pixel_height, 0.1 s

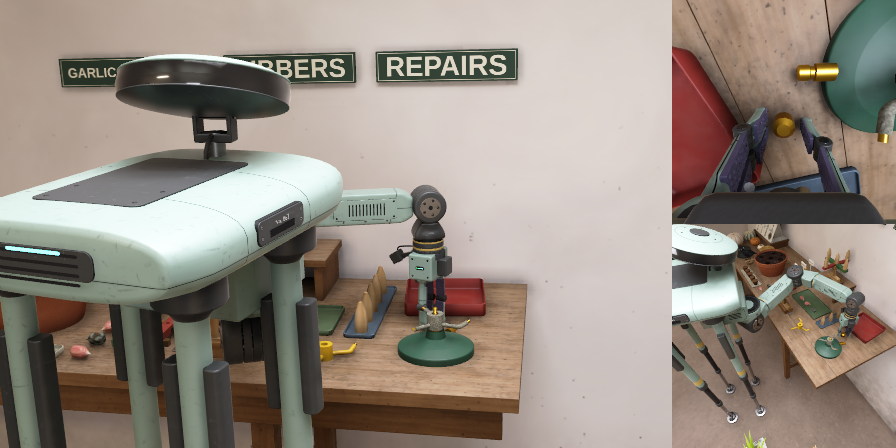R 168 700 1816, 0 100 0, -50 0 -87, 42. Base. Camera 720, -1 26 97, 100 4 0

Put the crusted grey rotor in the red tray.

R428316021500500500507 B500500500
